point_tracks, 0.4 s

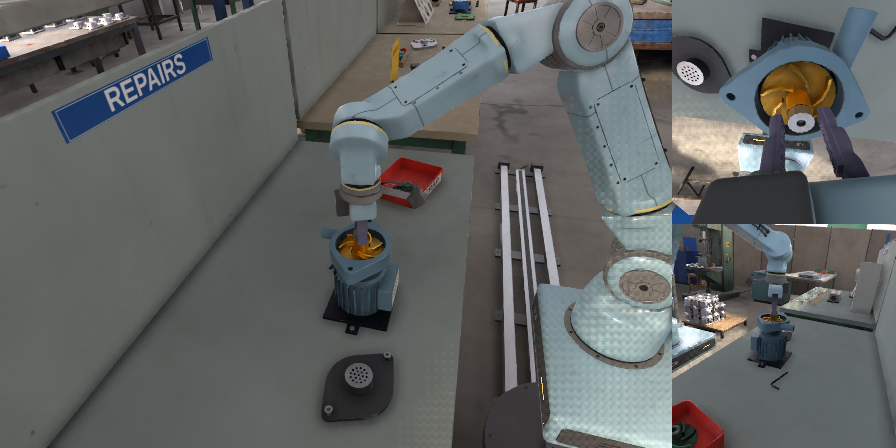R 46 22 728, 5 80 60, -9 -60 80, 32. Camera 648, -6 -79 -61
0: (359.8, 177.1, 0.656)
1: (363.1, 244.9, 0.708)
2: (358.9, 226.8, 0.749)

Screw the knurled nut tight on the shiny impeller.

0: (366.5, 174.8, 0.661)
1: (379.2, 238.3, 0.720)
2: (354.7, 228.6, 0.745)
